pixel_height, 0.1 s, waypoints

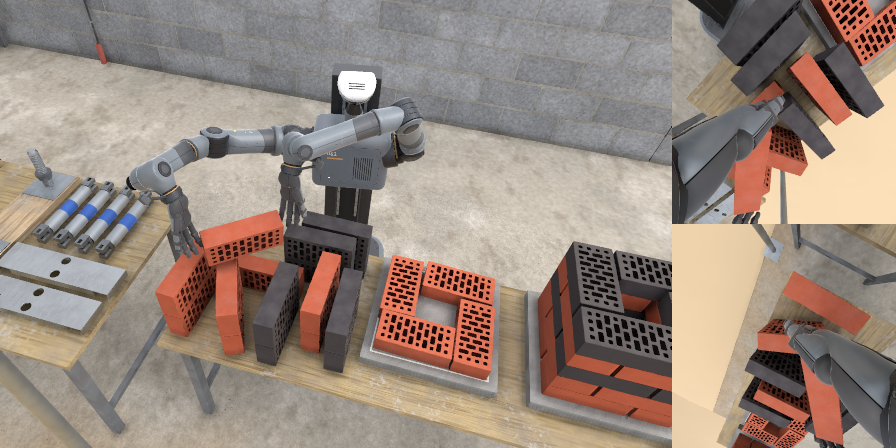R -334 1007 895, 83 31 -47, -30 95 10, 28, tips 58 103 74, 33 142 97, 6 153 101, -22 145 96. L -110 1012 992, -29 40 -87, -10 -92 -38, 28, tips 58 -103 74, 33 -143 97, 6 -153 102, -22 -146 95. Base. Camera 1455, 3 72 69, 100 -5 0

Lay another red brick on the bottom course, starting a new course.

R208236458506506490501t500500500i500500500m500500500r503471523 L282217454497492513499t500500499i500500500m500500500r503530524 B500500552
